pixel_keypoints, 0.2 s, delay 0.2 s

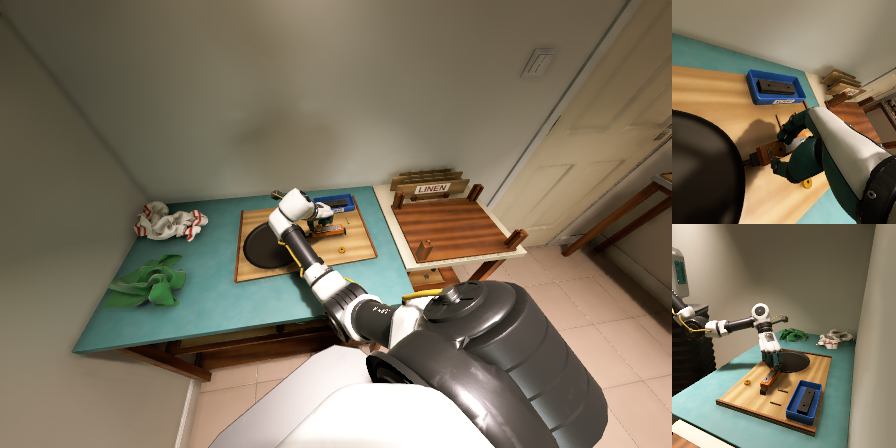R -66 8 826, -1 68 74, 55 -61 57, 31, tips 15 24 124, 24 69 125, 6 69 125, -10 41 60, -22 40 55. Base. Head -38 47. Camera 1493, 1 -67 -74

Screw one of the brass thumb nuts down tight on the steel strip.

R480466501483510494479493507t500500500i500500500m500501500r500500504l500500503 B500500500 E501500
